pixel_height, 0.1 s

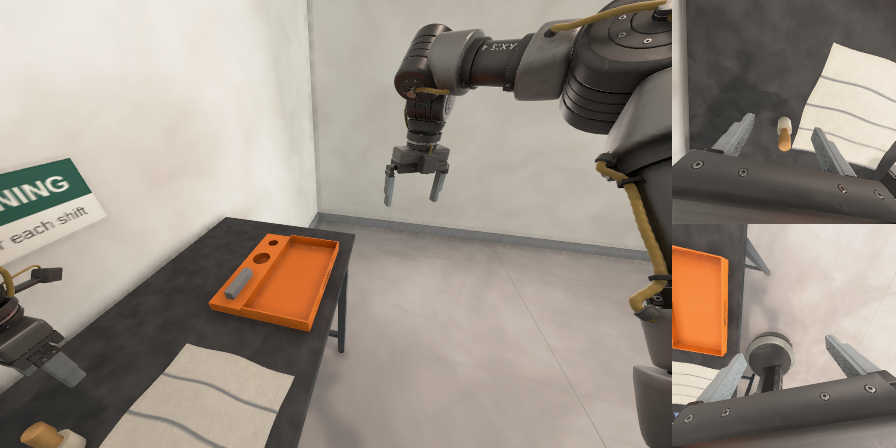R 183 240 491, 0 100 0, 98 0 19, 110. L -460 395 177, 0 100 0, 98 0 -18, 80. Base. Camera 542, 0 54 84, 100 0 0

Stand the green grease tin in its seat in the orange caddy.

R410197302 L050371146500497500500 B500500500
